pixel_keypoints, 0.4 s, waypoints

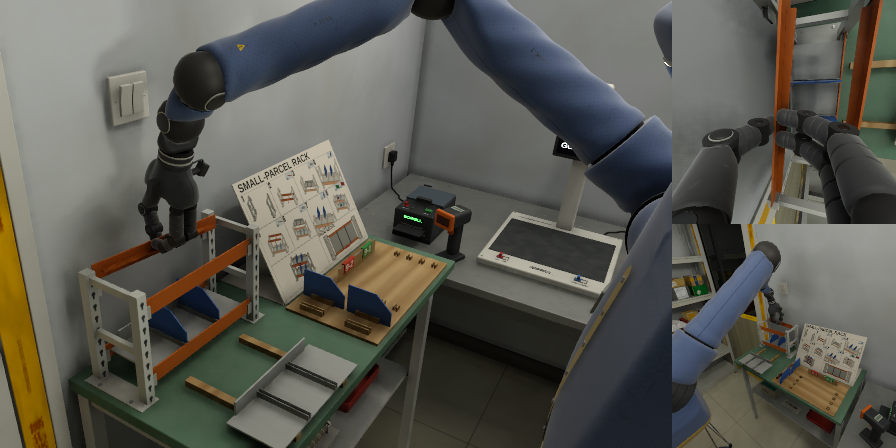R -329 33 1127, -27 78 56, 76 53 -37, 0, tips 0 -18 179, 15 -1 168, -15 -1 168. Base. Camera 769, 6 -90 -44

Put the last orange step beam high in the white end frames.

R333446507320518504328527506t500526487i500487492m500487492 B500500500
